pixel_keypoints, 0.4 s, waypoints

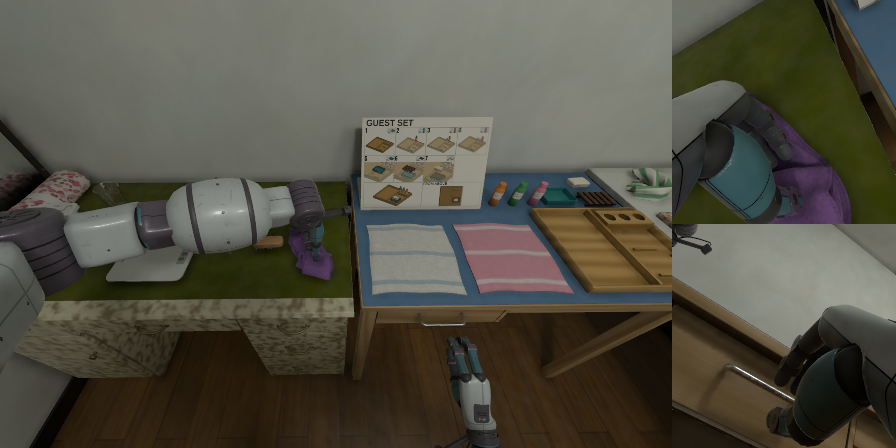R 311 333 707, -1 -54 84, 1 -84 -54, 26, tips 22 34 153, 30 81 155, 6 81 155. L -65 79 809, 6 84 53, 22 51 -83, 34, tips 21 -31 153, 30 -85 154, 6 -85 154. Base. Head 0 46. Camera 1398, 0 -70 -72

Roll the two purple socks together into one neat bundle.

R635758499613692499617677500t500500499i500499500 L475489484479545501475525504t500501500i500499500m500499500 B500500500
